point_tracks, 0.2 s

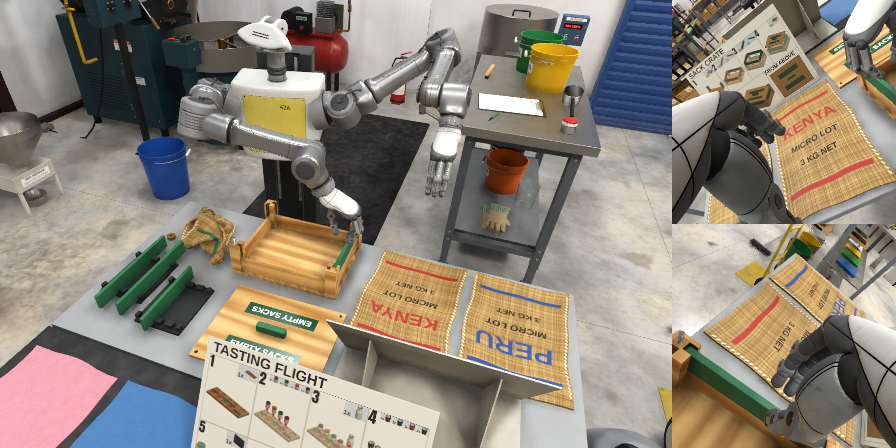R 21 23 1249, -8 77 63, 96 24 -16, 22, tips 15 31 134, 25 69 135, 7 69 136, -11 70 131. L 276 -124 1255, -3 80 60, 27 -57 78, 104, tips 9 10 133, 25 -112 135, 6 -113 135, -11 -113 131. Base. Camera 918, 2 -80 -60
0: (346.7, 196.7, 1.174)
1: (335.3, 229.5, 1.253)
2: (349.5, 233.0, 1.246)
3: (0.015, 0.031, 0.134)
4: (0.025, 0.069, 0.135)
5: (0.007, 0.069, 0.136)
6: (-0.011, 0.070, 0.131)
10: (440.1, 140.4, 1.183)
11: (434.8, 168.8, 1.303)
12: (430.4, 190.4, 1.207)
13: (0.009, 0.010, 0.133)
14: (0.025, -0.112, 0.135)
15: (0.006, -0.113, 0.135)
16: (-0.011, -0.113, 0.131)
base: (0.000, 0.000, 0.000)

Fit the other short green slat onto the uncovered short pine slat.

0: (331.1, 195.1, 1.159)
1: (321.0, 228.7, 1.238)
2: (335.5, 232.1, 1.230)
3: (0.015, 0.032, 0.134)
4: (0.025, 0.069, 0.136)
5: (0.007, 0.069, 0.135)
6: (-0.011, 0.070, 0.132)
10: (439.9, 140.5, 1.183)
11: (434.6, 168.9, 1.303)
12: (430.2, 190.5, 1.206)
